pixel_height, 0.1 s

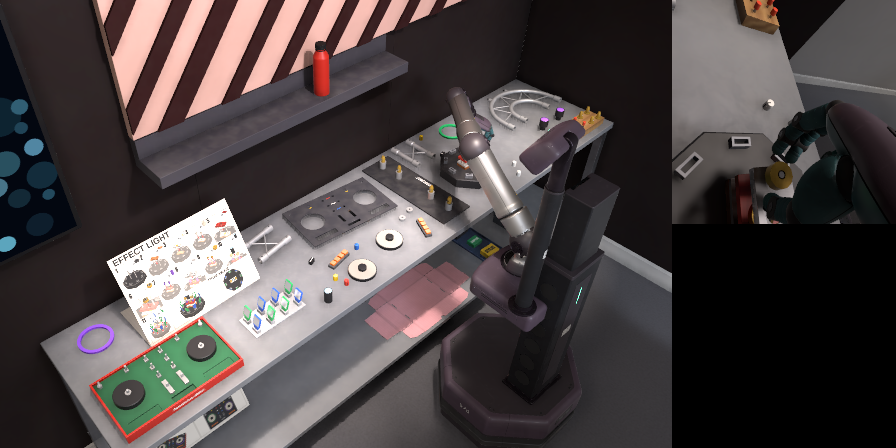R 549 1448 2108, 0 100 0, 100 0 6, 36, tips 12 21 124, 24 72 125, 6 72 125, -10 42 59, -22 41 53. Base. Camera 1588, -1 67 75, 100 1 0

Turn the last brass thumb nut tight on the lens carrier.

R476140138500447499502t502499500i500501501m500501501r500499505l500499503 B500500500
